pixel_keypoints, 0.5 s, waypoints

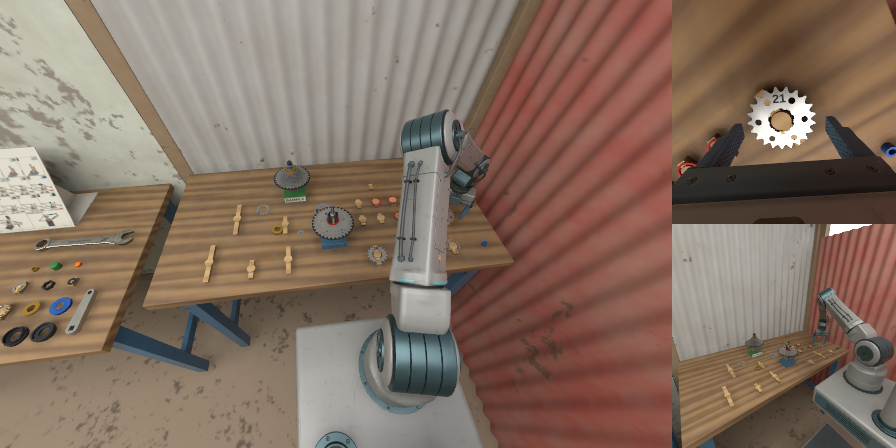R 412 -48 911, 0 61 79, 91 34 -26, 101. Base. Head -7 52. Camera 730, 0 -61 -79

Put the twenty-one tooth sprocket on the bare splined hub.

R618449520590475518622490517 B500500500
